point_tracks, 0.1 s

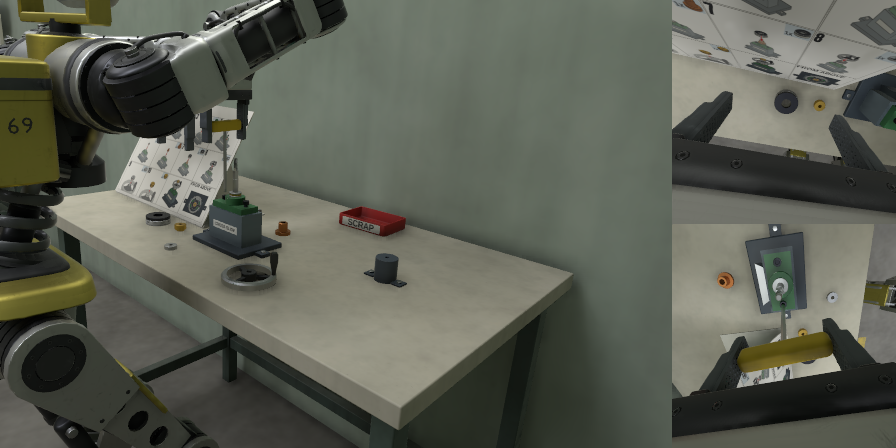R -231 -184 1070, -6 95 30, -58 21 -78, 83. L -384 -196 1229, -6 95 30, 75 24 -62, 110. Base. Camera 388, 6 -95 -30
0: (223.7, 74.2, 1.034)
1: (241.8, 132.5, 1.111)
2: (204.3, 136.1, 1.030)
10: (172.2, 89.0, 1.194)
11: (189.4, 144.9, 1.189)
12: (159.3, 137.2, 1.269)
base: (0.000, 0.000, 0.000)

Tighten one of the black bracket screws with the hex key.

0: (223.7, 74.2, 1.034)
1: (231.7, 131.6, 1.114)
2: (215.2, 137.1, 1.026)
10: (172.3, 88.9, 1.193)
11: (189.5, 144.8, 1.189)
12: (159.4, 137.1, 1.269)
